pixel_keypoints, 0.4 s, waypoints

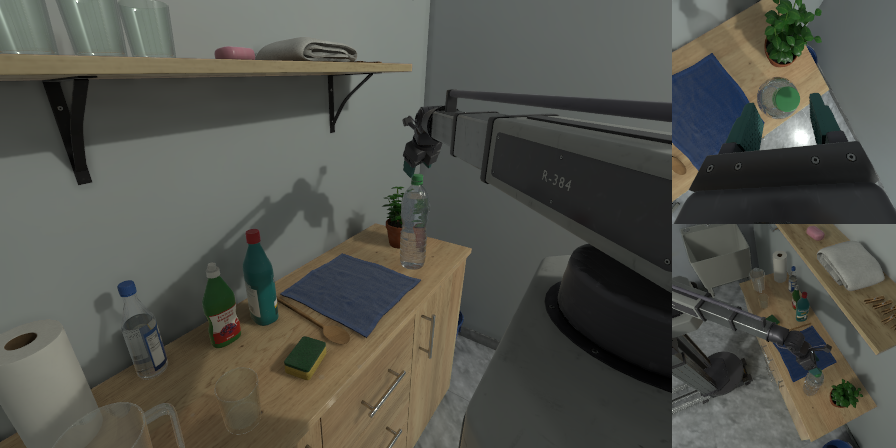R 249 -176 1029, 2 51 86, 85 -46 26, 59. Base. Camera 608, -4 -92 -39

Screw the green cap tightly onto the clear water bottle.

R599374387576418415599399408 B500500500
